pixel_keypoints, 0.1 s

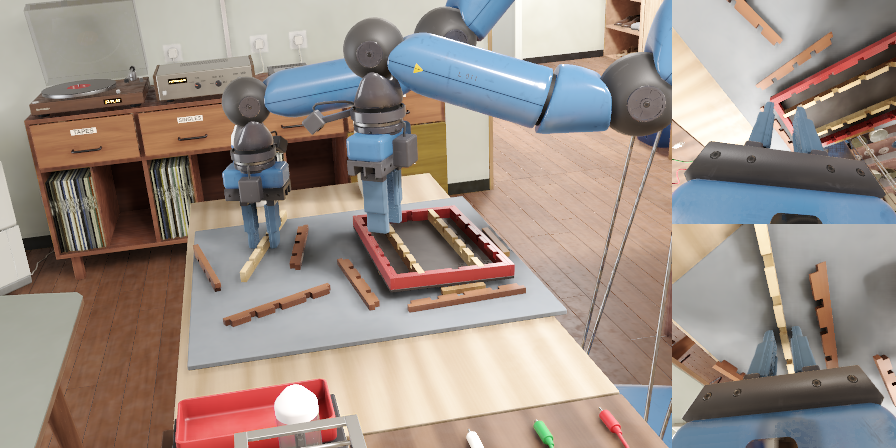R -115 23 1260, 8 93 37, 98 -1 -19, 24. L 65 -8 1044, 8 93 37, 48 -36 80, 29. Base. Camera 499, -8 -93 -37

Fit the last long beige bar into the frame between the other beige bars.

R419415500422521499434521502 L542360500 B500500500
